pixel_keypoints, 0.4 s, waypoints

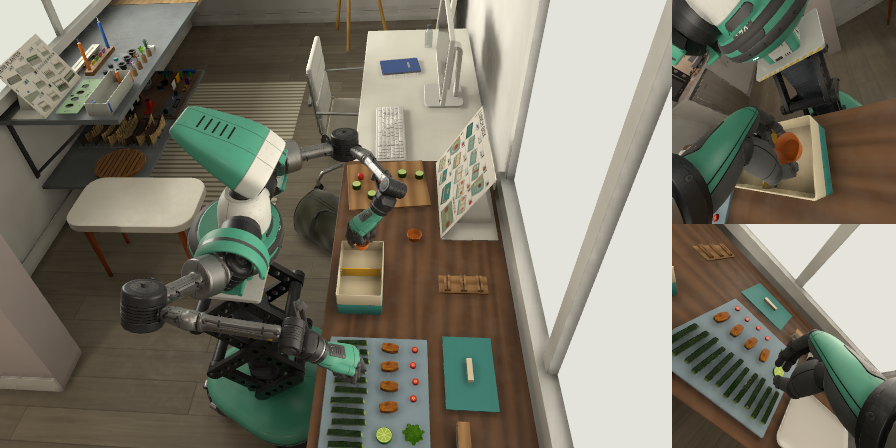R 23 356 1305, 7 72 69, 99 -11 1, 11, tips 15 33 125, 24 60 125, 6 60 125, -10 40 66, -21 39 60. L 80 56 1722, 8 73 68, 94 -28 18, 27, tips 15 -17 124, 15 -75 126, 7 -43 69, -10 -41 61, -21 -40 55. Base. Camera 2214, -7 -72 -69

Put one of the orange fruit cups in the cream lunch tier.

R505678500501722500517720500t500500500r500500500l500500499 L523499517530537515520541517t500495499i500505500m500500500r500500501l500500500 B500500500
